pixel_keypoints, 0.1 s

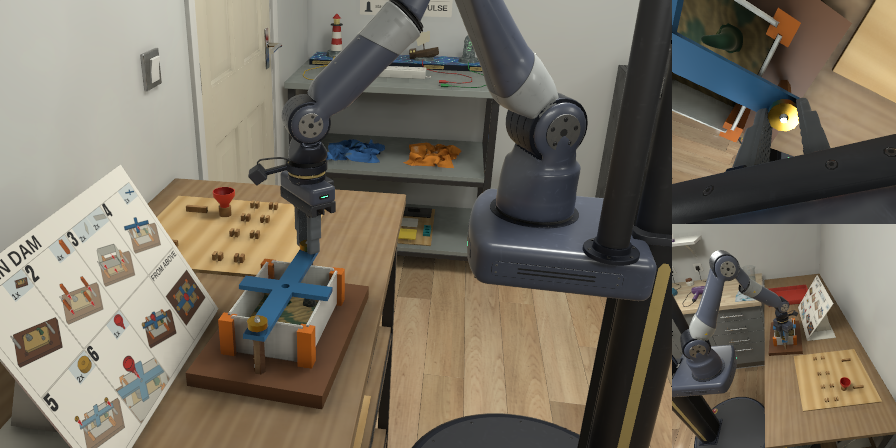R -49 33 1209, 0 91 42, -53 -35 77, 27. Base. Camera 1492, 1 -91 -42

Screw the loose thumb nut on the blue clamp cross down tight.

R470431499479537494464517505 B500500500
